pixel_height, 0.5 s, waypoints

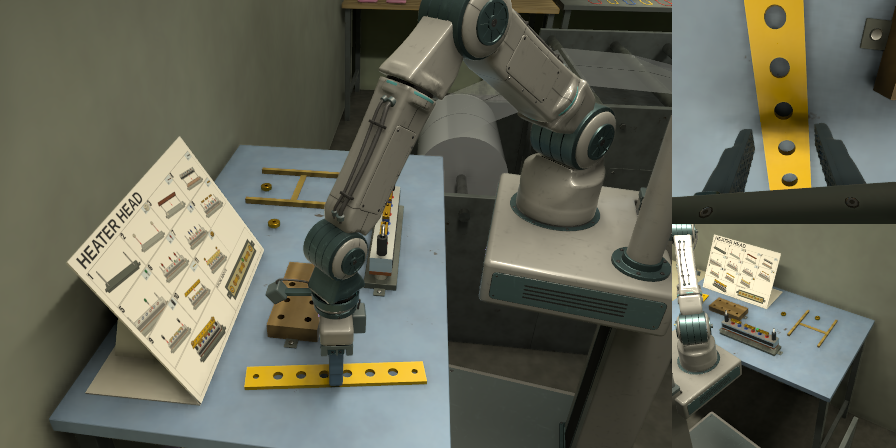R -5 670 639, -1 100 0, -4 -1 100, 50. Base. Camera 702, 0 54 84, 100 1 0

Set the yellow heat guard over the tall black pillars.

R335370014499500500500
